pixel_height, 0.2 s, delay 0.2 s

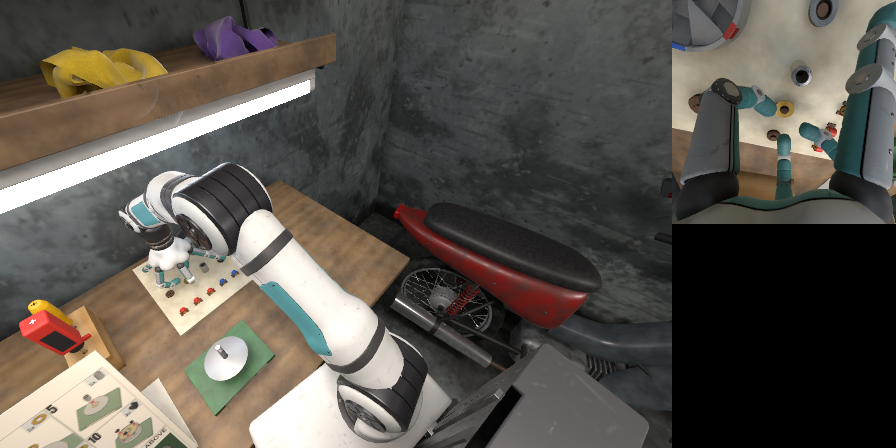R -452 686 457, 0 100 0, 22 0 -97, 38, tips 0 -27 133, 109 -35 133, 16 21 132, -16 22 132, -112 -37 130. Base. Camera 730, 0 71 70, 100 0 0

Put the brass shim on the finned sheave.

R188279016500500500501t500500500i503499497m500500500r500500500l499500499
